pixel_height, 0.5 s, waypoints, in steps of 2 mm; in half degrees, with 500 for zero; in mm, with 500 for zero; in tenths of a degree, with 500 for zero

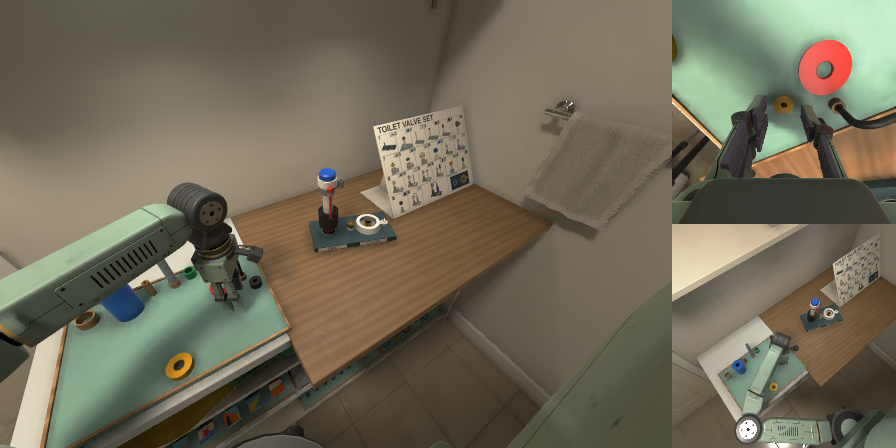R -232 500 347, 0 100 0, -6 0 100, 42. Base. Camera 1343, 0 64 76, 100 0 0

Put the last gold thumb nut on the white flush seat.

R235295416
